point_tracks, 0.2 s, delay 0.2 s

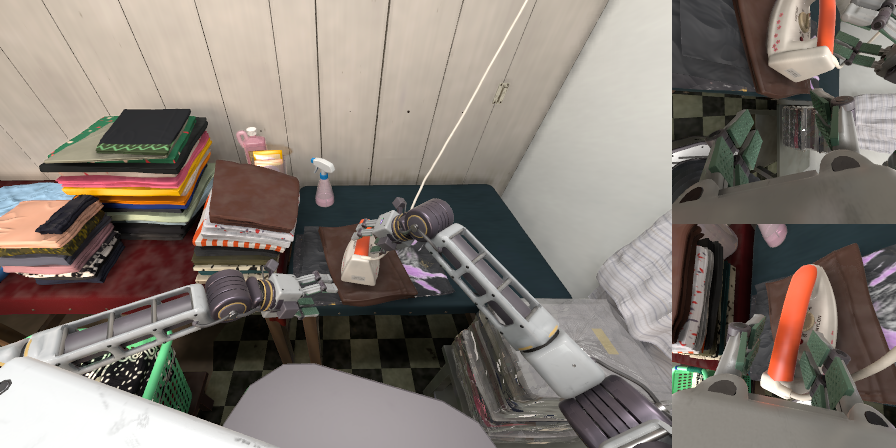R 91 41 753, -43 21 88, 79 56 25, 57. L -41 177 663, 70 18 69, 55 -76 -35, 75. Camera 1458, 0 -71 -70
0: (394.1, 229.3, 0.648)
1: (356.9, 229.8, 0.743)
2: (377.8, 244.9, 0.763)
10: (277.3, 294.4, 0.581)
11: (328.9, 281.4, 0.647)
12: (308.6, 307.0, 0.680)

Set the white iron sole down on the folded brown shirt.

0: (409.6, 221.1, 0.596)
1: (367.4, 222.9, 0.691)
2: (389.6, 239.3, 0.710)
10: (277.3, 294.3, 0.581)
11: (328.9, 281.4, 0.647)
12: (308.6, 306.9, 0.681)
